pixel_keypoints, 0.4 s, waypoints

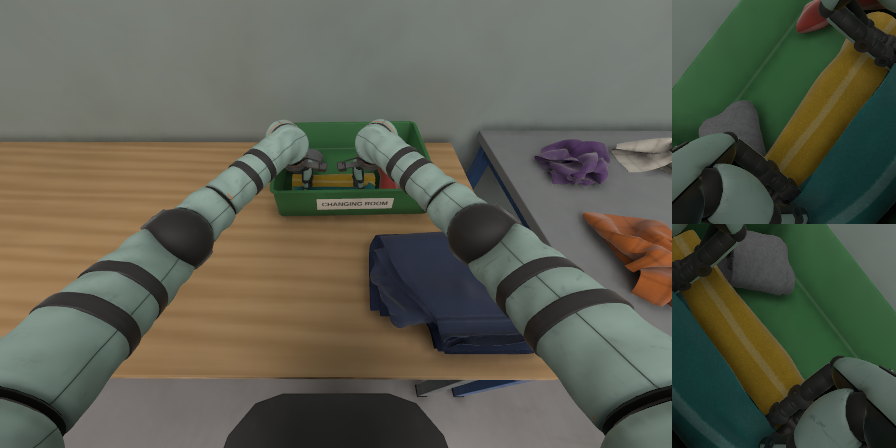R 65 -105 724, 3 75 66, -14 -65 75, 1, tips 11 29 105, 20 42 105, 3 42 107. L -82 -103 723, -2 75 66, -13 65 -75, 0, tips 13 -32 105, 19 -42 106, 4 -44 105. Base. Head 0 43. Camera 541, 0 -62 -79

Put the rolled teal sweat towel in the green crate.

R523385500522446505521442496t504520493i497489495m501492496 L468386503470448503471442503t502482493i498510496m499504498 B500499500
